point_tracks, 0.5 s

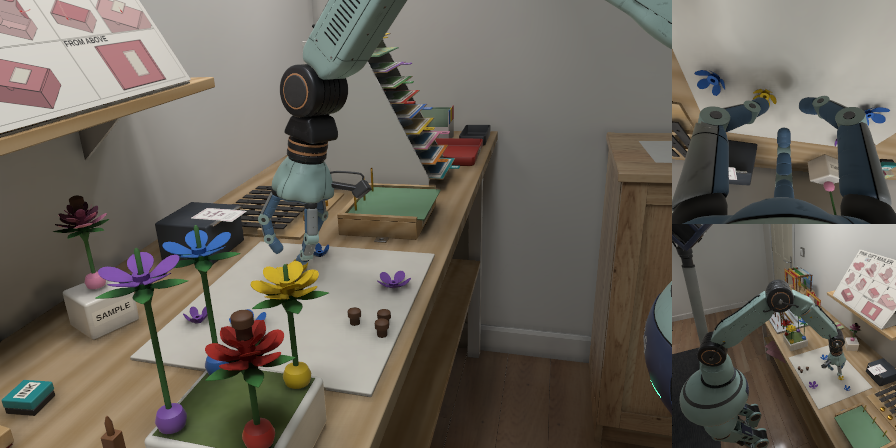R -63 37 959, -13 91 39, -60 25 -76, 40, tips 0 -28 147, 25 14 147, -24 14 147. Base. Camera 1236, -7 -93 -36
0: (303.2, 175.5, 0.912)
1: (307.1, 241.3, 0.983)
2: (282.5, 251.9, 0.936)
3: (0.000, -0.028, 0.147)
4: (0.025, 0.014, 0.147)
5: (-0.024, 0.014, 0.147)
base: (0.000, 0.000, 0.000)

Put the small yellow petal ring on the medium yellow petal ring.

0: (304.7, 180.2, 0.945)
1: (307.9, 243.9, 1.015)
2: (282.9, 253.3, 0.970)
3: (0.000, -0.029, 0.147)
4: (0.025, 0.015, 0.147)
5: (-0.025, 0.014, 0.147)
